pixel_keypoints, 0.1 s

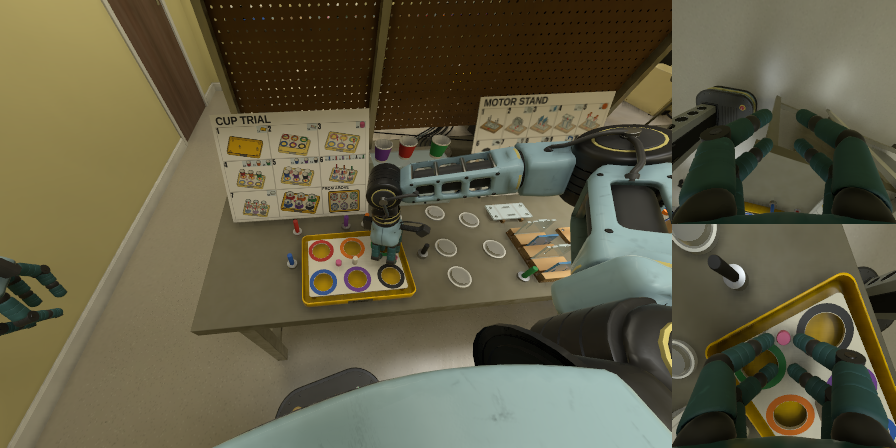R 134 75 599, 19 66 73, -37 73 -57, 18, tips 19 -17 130, 19 17 130, -19 11 128, -19 -14 129. L -510 143 401, 0 61 79, -47 -70 54, 24, tips 19 20 131, 19 -20 131, -19 -20 131, -19 20 131. Base. Head -18 52. Camera 566, 0 -61 -79

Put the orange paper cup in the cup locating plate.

R550490477553527484550549476t500497501i500503501m500509503r500495502 L129577500m500500500r500500500
